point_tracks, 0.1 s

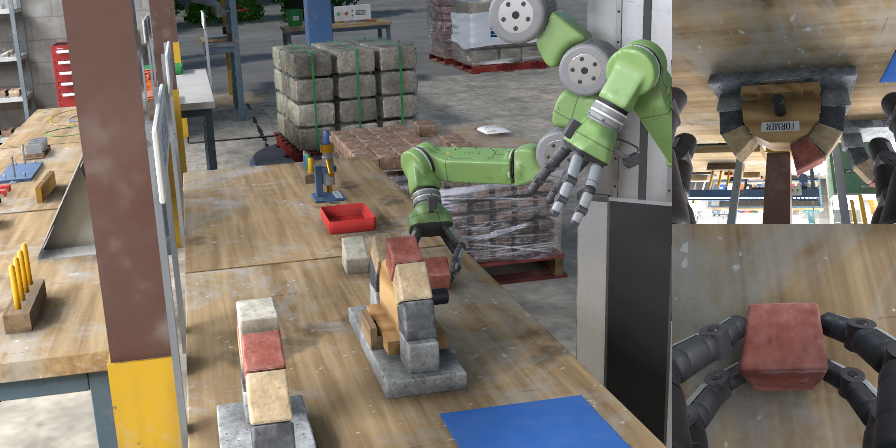R 206 99 1898, 8 91 -40, -100 7 -3, 46, tips 18 -31 146, 18 31 147, -18 31 146, -18 -31 147. L 361 -35 1539, -48 85 22, 4 27 -96, 126, tips 19 74 147, 18 -74 147, -18 -75 147, -18 74 147. Base. Camera 652, -6 -96 -27
0: (428.6, 218.0, 1.946)
1: (451.6, 270.2, 1.899)
2: (419.6, 272.6, 1.897)
3: (0.018, -0.031, 0.146)
4: (0.018, 0.031, 0.147)
5: (-0.018, 0.031, 0.146)
6: (-0.018, -0.031, 0.147)
10: (591.6, 138.6, 1.513)
11: (565.2, 212.9, 1.468)
12: (541.6, 191.4, 1.609)
13: (0.019, 0.074, 0.147)
14: (0.018, -0.074, 0.147)
15: (-0.018, -0.075, 0.147)
16: (-0.018, 0.074, 0.147)
base: (0.000, 0.000, 0.000)

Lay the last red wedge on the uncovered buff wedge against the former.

0: (428.2, 217.5, 1.945)
1: (446.9, 270.1, 1.898)
2: (423.4, 271.8, 1.897)
3: (0.018, -0.001, 0.135)
4: (0.018, -0.011, 0.128)
5: (-0.018, -0.011, 0.127)
6: (-0.018, 0.011, 0.128)
10: (591.5, 138.6, 1.513)
11: (565.1, 212.9, 1.468)
12: (541.5, 191.3, 1.609)
13: (0.019, 0.075, 0.147)
15: (-0.018, -0.074, 0.147)
